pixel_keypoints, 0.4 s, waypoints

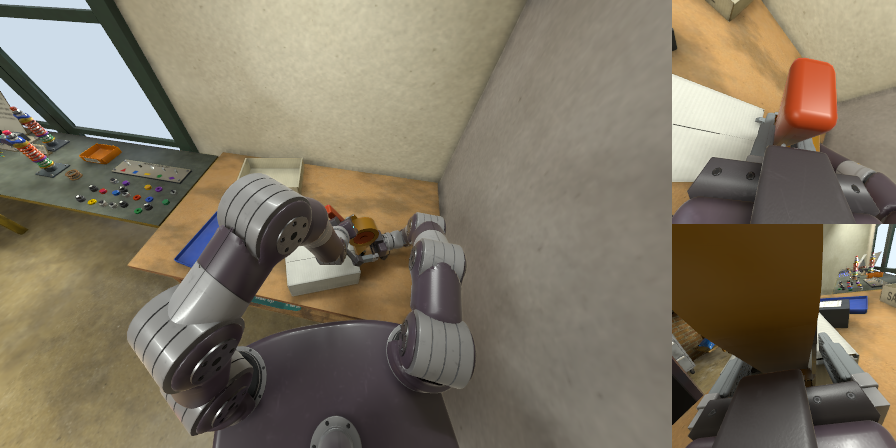R 62 94 870, -98 18 -11, -21 -78 58, 94. L 26 1 747, 17 -28 94, 84 -45 -29, 26. Base. Camera 871, 0 -60 -80

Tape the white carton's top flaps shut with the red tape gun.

R545527503519556505512519505 L509516511514498520509501507 B500500500
